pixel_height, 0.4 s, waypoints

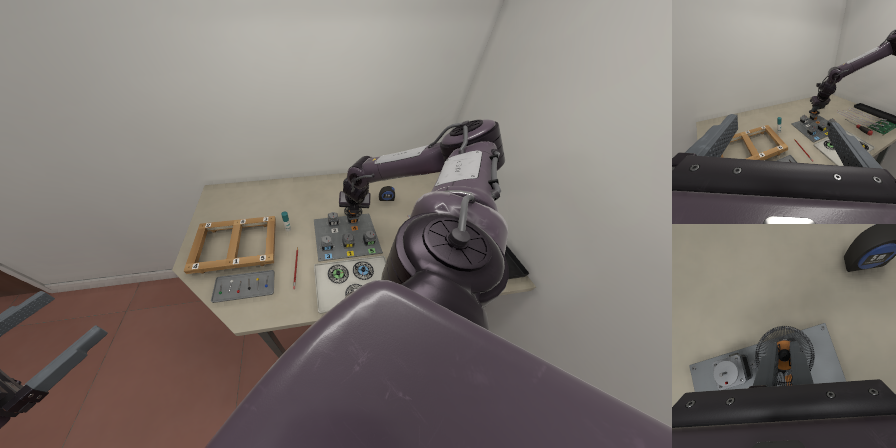R 73 634 658, 4 87 49, 100 -1 -8, 14. L -392 333 115, 39 8 92, 92 6 -40, 110. Camera 716, 0 74 67, 100 0 0

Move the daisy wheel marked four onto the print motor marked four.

R352208074500500500487 L064317383500500500500
